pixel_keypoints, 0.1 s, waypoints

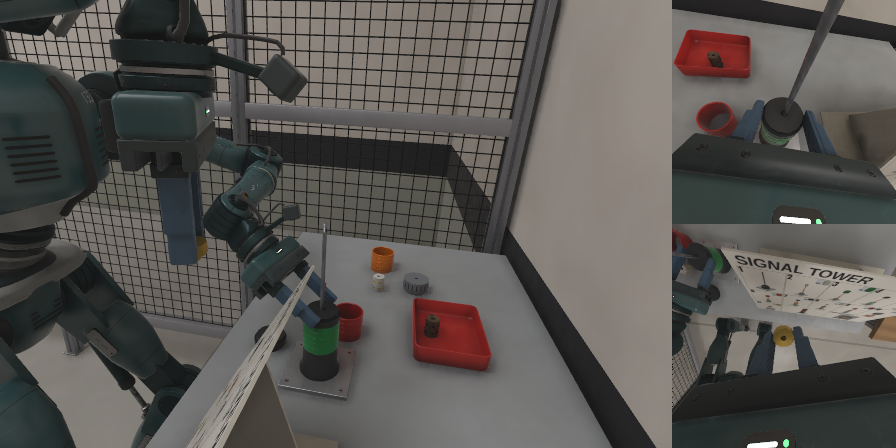R -127 14 315, -5 93 37, 19 37 -91, 27. L -25 131 581, 72 69 -8, -40 32 -86, 55. Base. Camera 1217, 5 -93 -36

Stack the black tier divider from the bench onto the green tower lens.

R337302502355516464350531542 L428545500468650483495603517 B500499500
